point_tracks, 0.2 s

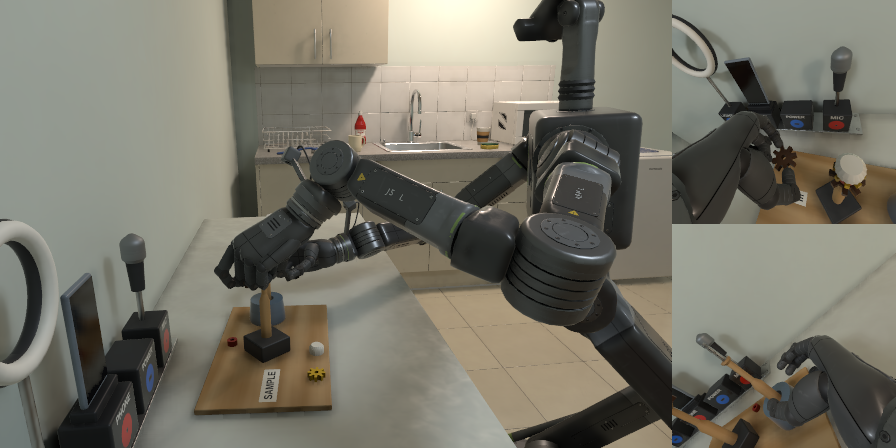R -114 97 980, -46 44 -77, -88 -12 46, 42, tips 15 18 124, 24 75 125, 6 75 125, -10 40 67, -22 39 60. L -129 93 723, -23 82 53, 80 -15 58, 18, tips 17 -23 107, 18 -69 108, 6 -44 64, -10 -41 58, -21 -41 52. Base. Camera 453, -1 -96 -27
0: (309.0, 242.5, 1.072)
1: (292.2, 272.6, 0.966)
2: (267.4, 267.5, 0.994)
3: (0.015, 0.018, 0.124)
4: (0.024, 0.075, 0.125)
5: (0.006, 0.075, 0.125)
6: (-0.010, 0.040, 0.067)
7: (-0.022, 0.039, 0.060)
10: (261.6, 219.3, 0.659)
11: (261.3, 281.3, 0.734)
12: (238.6, 287.0, 0.712)
13: (0.017, -0.023, 0.107)
14: (0.018, -0.069, 0.108)
15: (0.006, -0.044, 0.064)
16: (-0.010, -0.041, 0.058)
17: (-0.021, -0.041, 0.052)
base: (0.000, 0.000, 0.000)

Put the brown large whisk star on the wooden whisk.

0: (308.9, 242.5, 1.072)
1: (292.2, 272.7, 0.966)
2: (267.2, 267.6, 0.994)
4: (0.024, 0.075, 0.126)
6: (-0.010, 0.040, 0.066)
10: (262.4, 179.2, 0.672)
11: (258.1, 245.0, 0.743)
12: (244.5, 247.7, 0.729)
13: (0.018, -0.031, 0.103)
14: (0.019, -0.058, 0.104)
15: (0.006, -0.045, 0.062)
16: (-0.010, -0.042, 0.056)
